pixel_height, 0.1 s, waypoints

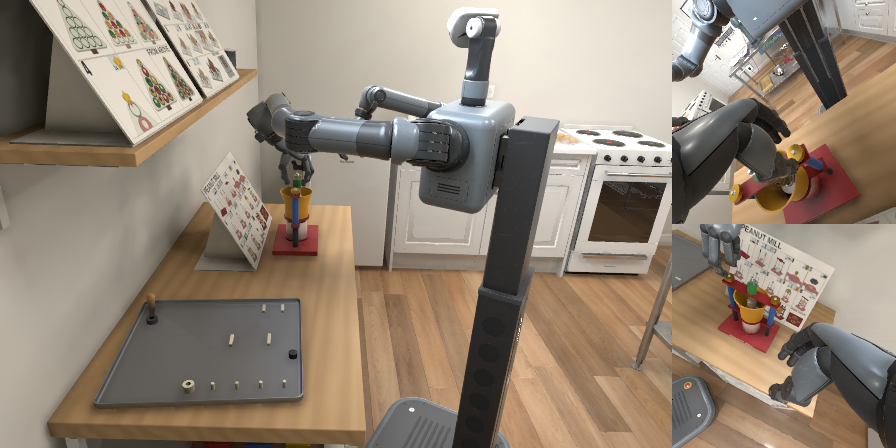R 78 466 1709, 21 94 -27, -98 21 -4, 40, tips 17 18 124, 26 75 125, 6 75 124, -15 75 121. L -112 487 1461, 0 100 0, -100 0 -2, 35, tips 17 -21 123, 26 -73 125, 6 -73 125, -13 -41 67. Base. Camera 739, 1 40 92, 100 -3 0

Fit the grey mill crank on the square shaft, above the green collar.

R352154274500500500499t500500500i500500500m500500500r500500500 L294177265500500500501t501501500i500500499m500499500r500500500 B500500500
